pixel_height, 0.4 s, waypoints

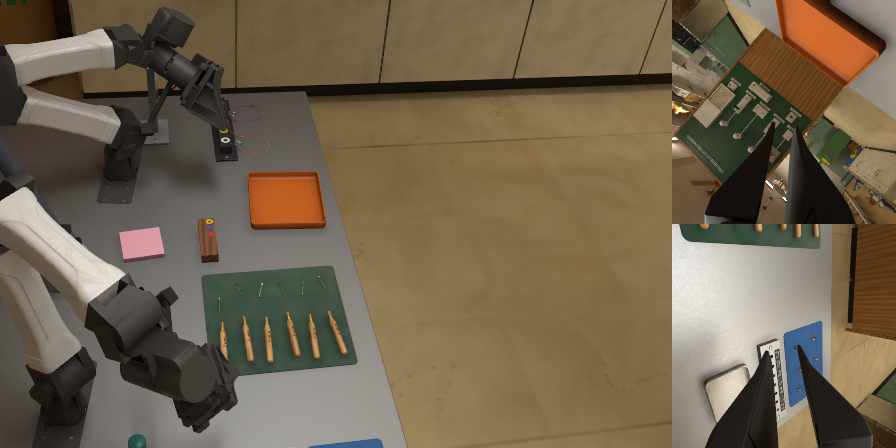R -80 986 765, 61 74 27, 70 -67 26, 24. L -149 980 1373, 86 39 -32, 9 50 86, 16. Camera 1133, 5 66 75, 100 -8 0

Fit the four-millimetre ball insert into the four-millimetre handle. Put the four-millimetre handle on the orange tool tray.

R226373147444430474500 L219141152515525502500
